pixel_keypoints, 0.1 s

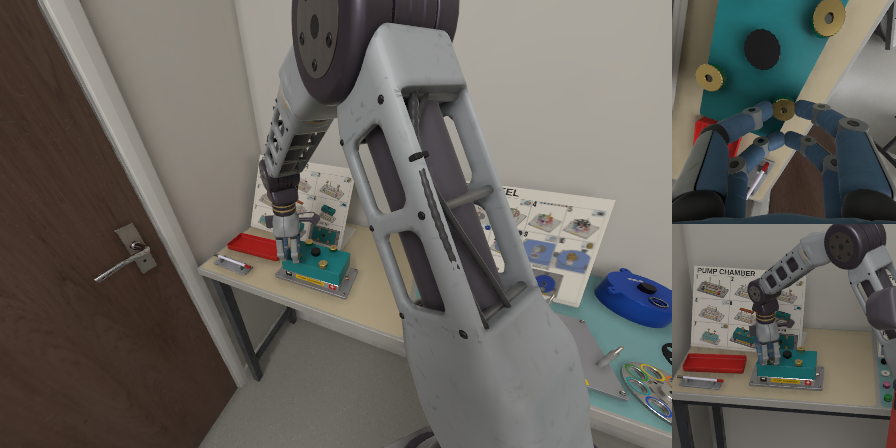R -133 92 670, 0 84 54, 7 54 -84, 19, tips 18 -17 146, 18 18 146, -18 6 143, -18 -6 143. Base. Head -18 33. Camera 541, 0 -84 -54

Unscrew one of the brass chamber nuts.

R450495496454541487455550505t500502499i500498499m500499499r500501499 B500500500 E501500
